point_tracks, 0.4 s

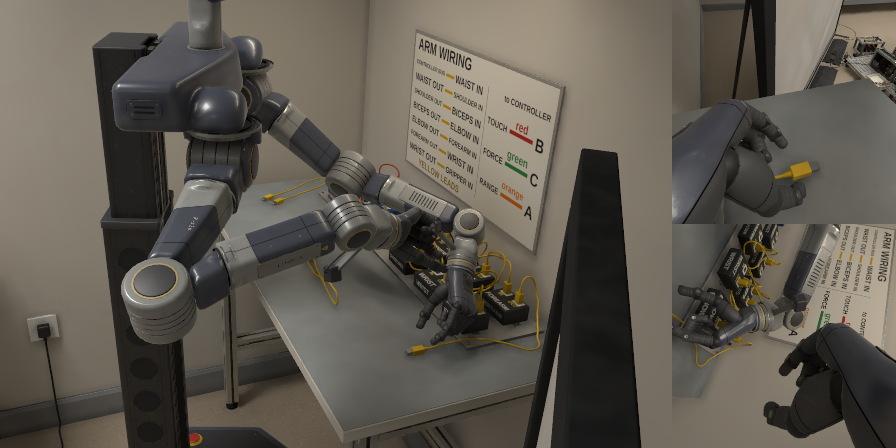R 179 63 1238, 83 50 26, -3 -43 90, 19, tips 15 23 124, 15 71 125, 6 43 74, -10 40 66, -21 39 59. L 184 212 1403, -61 78 13, -36 -42 83, 26, tips 15 -18 124, 15 -75 125, 6 -44 75, -10 -40 66, -21 -39 60. Base. Camera 1637, 3 -90 -43
0: (381.7, 224.9, 1.206)
1: (438.9, 264.4, 1.220)
2: (435.5, 253.7, 1.255)
3: (0.015, 0.023, 0.124)
4: (0.015, 0.071, 0.125)
5: (0.006, 0.043, 0.074)
6: (-0.010, 0.040, 0.066)
7: (-0.021, 0.039, 0.059)
10: (466.1, 283.2, 1.387)
11: (422.5, 323.7, 1.422)
12: (433.5, 336.4, 1.383)
13: (0.015, -0.018, 0.124)
14: (0.015, -0.075, 0.125)
15: (0.006, -0.044, 0.075)
16: (-0.010, -0.040, 0.066)
17: (-0.021, -0.039, 0.060)
base: (0.000, 0.000, 0.000)

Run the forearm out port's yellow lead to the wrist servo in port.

0: (381.8, 224.9, 1.206)
1: (439.0, 264.3, 1.221)
2: (435.5, 253.6, 1.256)
4: (0.015, 0.070, 0.125)
5: (0.006, 0.044, 0.074)
7: (-0.021, 0.040, 0.058)
10: (465.9, 283.7, 1.388)
11: (422.6, 324.5, 1.422)
12: (433.8, 337.1, 1.384)
13: (0.015, -0.018, 0.125)
14: (0.015, -0.076, 0.125)
16: (-0.011, -0.040, 0.066)
17: (-0.021, -0.040, 0.060)
